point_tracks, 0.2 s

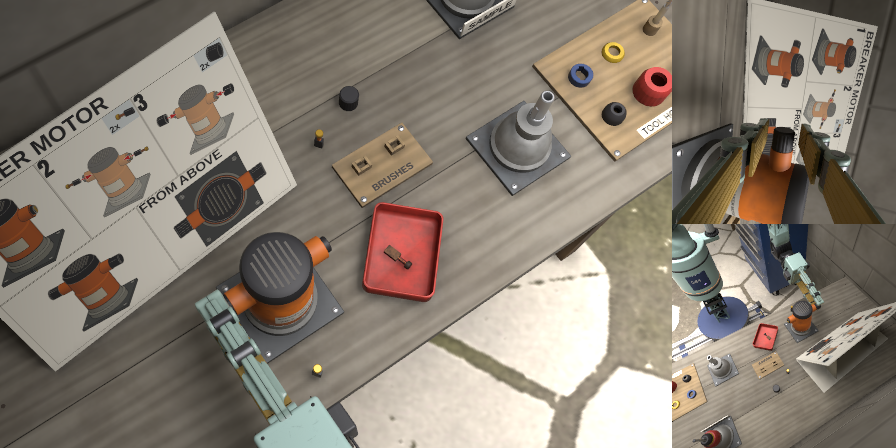R -138 120 943, -55 -68 49, -10 -53 -84, 46. Base. Camera 1059, 4 -35 -94
0: (271.2, 399.9, 0.885)
1: (226.7, 332.9, 0.971)
2: (214.6, 310.1, 0.916)
base: (0.000, 0.000, 0.000)

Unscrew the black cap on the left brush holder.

0: (271.1, 398.0, 0.886)
1: (222.5, 325.0, 0.956)
2: (217.7, 316.1, 0.934)
